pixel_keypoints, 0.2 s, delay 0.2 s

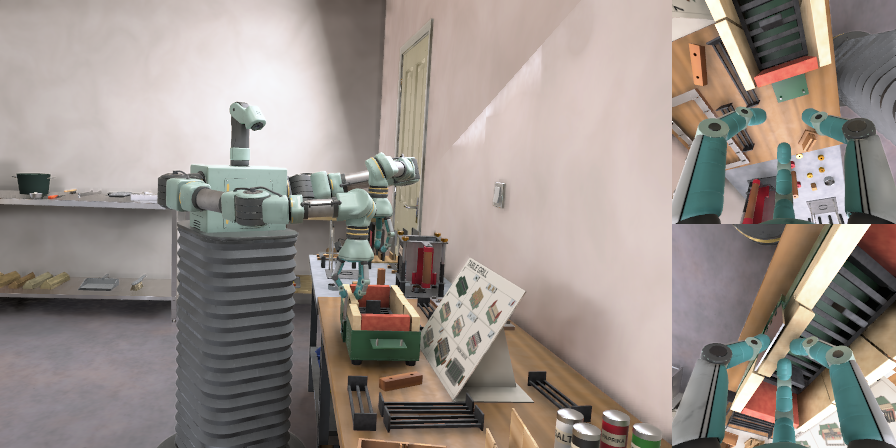R 50 187 1576, -5 99 9, 100 4 6, 25, tips 0 -27 147, 14 8 146, -15 9 146. L 120 67 1770, -4 99 12, -96 -1 -29, 47, tips 0 32 146, 27 -16 147, -27 -16 146. Base. Camera 517, 4 -99 -12

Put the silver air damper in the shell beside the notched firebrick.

R522536501508601500532602501t500495497i517510501m490506500 L540473500529531501547531499t500501500i500500500m500500500 B500500500
